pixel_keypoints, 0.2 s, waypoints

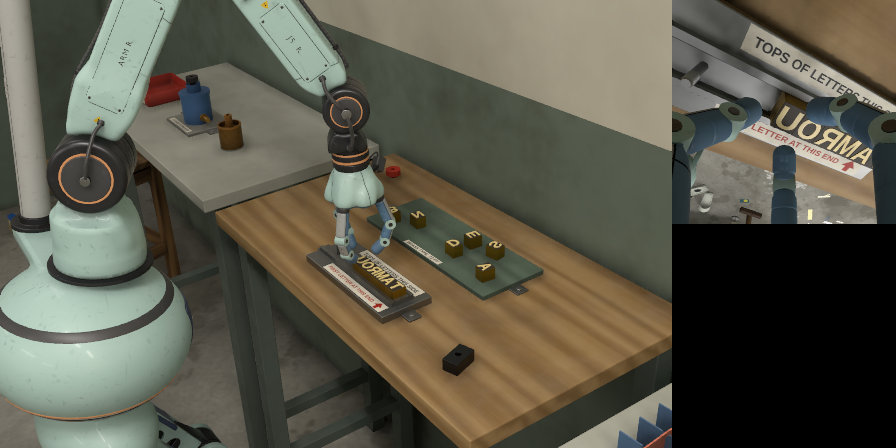R 40 39 1379, 10 89 45, 51 35 -79, 36, tips 0 -26 146, 23 13 146, -23 13 147. Base. Camera 756, -8 -87 -48

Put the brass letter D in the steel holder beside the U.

R524418494520507496540527493t500500500i500500500m499500500 B500500500
